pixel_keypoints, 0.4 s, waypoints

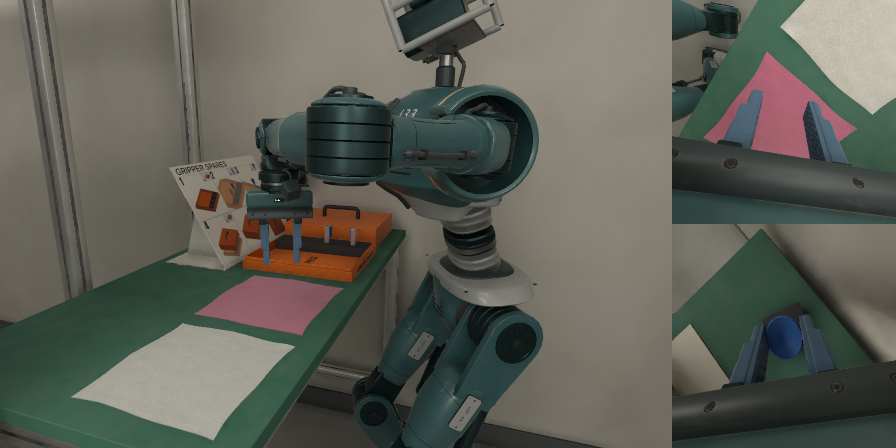R -199 -64 1621, -43 73 53, 71 -8 70, 32. L -97 58 764, 0 97 24, -99 3 -12, 42. Base. Camera 389, 0 -97 -24

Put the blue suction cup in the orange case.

R458405482445448479452447476 L443447499428546499462544499 B501500500
